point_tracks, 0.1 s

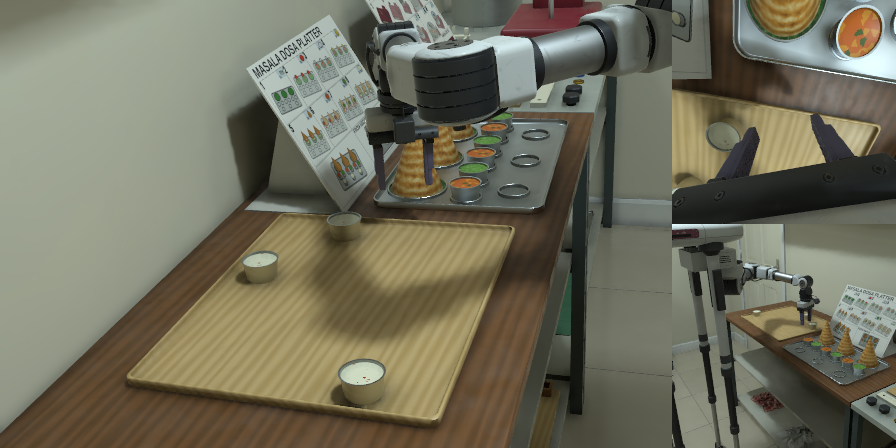R 113 -74 1464, 9 90 42, 99 -11 2, 66. Base. Camera 631, -10 -91 -41
0: (399.4, 107.7, 1.414)
1: (378.1, 180.9, 1.463)
2: (429.9, 175.1, 1.465)
base: (0.000, 0.000, 0.000)

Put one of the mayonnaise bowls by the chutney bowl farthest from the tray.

0: (373.6, 119.0, 1.383)
1: (352.0, 193.3, 1.432)
2: (405.1, 187.9, 1.434)
